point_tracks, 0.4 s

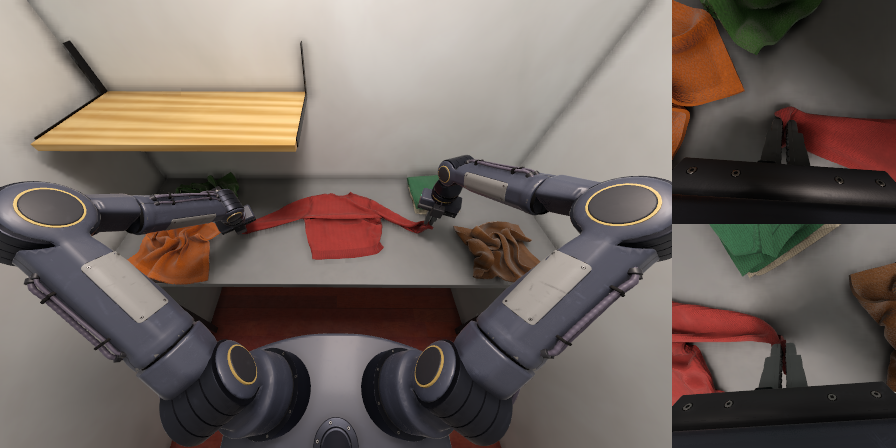R 313 -10 753, 3 56 83, 92 31 -24, 5. L -340 11 800, -23 26 94, 84 -43 33, 5. Base. Head 0 52. Camera 1468, 0 -61 -79
0: (441.2, 196.5, 0.653)
1: (424.5, 218.9, 0.756)
2: (431.9, 221.1, 0.750)
10: (233.3, 216.3, 0.688)
11: (243.2, 224.6, 0.804)
12: (236.4, 227.6, 0.796)
base: (0.000, 0.000, 0.000)
head: (0.000, 0.908)

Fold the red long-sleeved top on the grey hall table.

0: (437.1, 193.5, 0.636)
1: (420.5, 217.6, 0.736)
2: (426.7, 218.1, 0.735)
10: (233.4, 216.3, 0.688)
11: (243.5, 224.5, 0.805)
12: (236.1, 227.8, 0.796)
head: (0.002, 0.906)
